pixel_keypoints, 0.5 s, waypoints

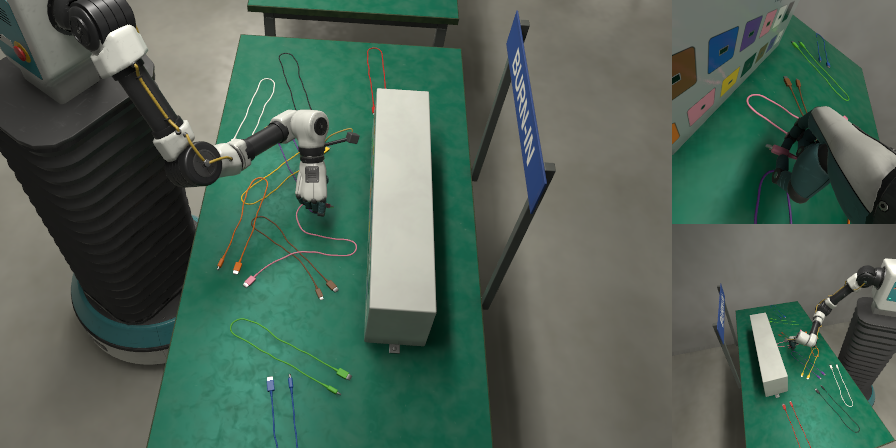R -34 -39 1621, 9 58 81, -6 81 -58, 0, tips 18 34 106, 19 54 108, 7 45 63, -10 43 56, -22 42 51. Base. Camera 1344, 3 -57 -82

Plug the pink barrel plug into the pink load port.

R506433500511473499510482500t500505497i502491494m500500500r500500500l500500500 B500500500
